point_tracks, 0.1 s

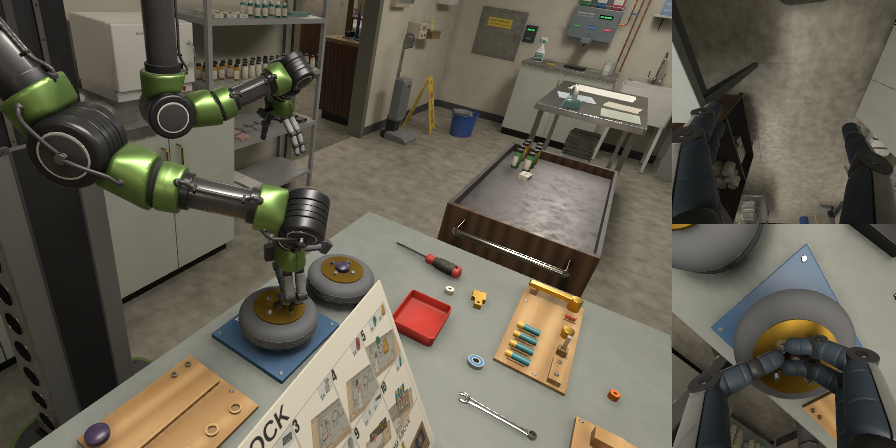R -99 147 861, -9 86 50, 42 49 -77, 0, tips 0 -8 128, 12 10 131, -12 4 128. L -164 -243 1282, -3 81 59, -79 -38 49, 126, tips 0 75 145, 12 -74 147, -12 -74 147. Base. Camera 648, 12 -86 -50
0: (287.6, 246.5, 0.802)
1: (283.7, 293.6, 0.869)
2: (287.0, 299.8, 0.854)
3: (0.000, -0.008, 0.128)
4: (0.012, 0.010, 0.131)
5: (-0.012, 0.004, 0.128)
10: (277.8, 102.1, 1.211)
11: (262.6, 134.4, 1.317)
12: (298.3, 148.6, 1.246)
13: (0.000, 0.075, 0.145)
14: (0.012, -0.074, 0.147)
15: (-0.012, -0.074, 0.147)
base: (0.000, 0.000, 0.000)

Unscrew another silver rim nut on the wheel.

0: (288.2, 248.0, 0.799)
1: (282.3, 295.9, 0.864)
2: (290.8, 299.5, 0.857)
3: (0.000, -0.003, 0.126)
4: (0.012, 0.004, 0.128)
10: (277.9, 102.1, 1.211)
11: (262.7, 134.4, 1.318)
12: (298.3, 148.6, 1.247)
